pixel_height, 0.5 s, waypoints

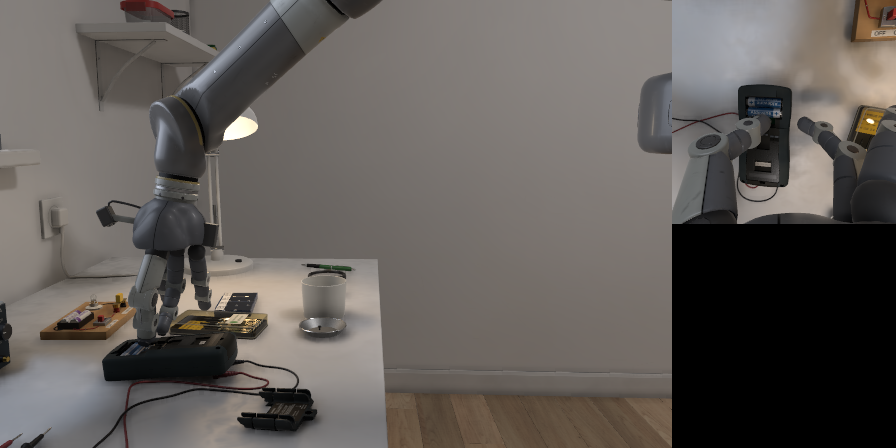R -251 257 791, -17 98 -8, 7 10 99, 35, tips 0 -30 175, 30 124 158, 0 28 178, -30 125 157. Camera 313, 0 15 99, 100 0 0

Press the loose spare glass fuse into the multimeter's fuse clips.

R156327049501500500499t500500500i500501499m500500500r500499500
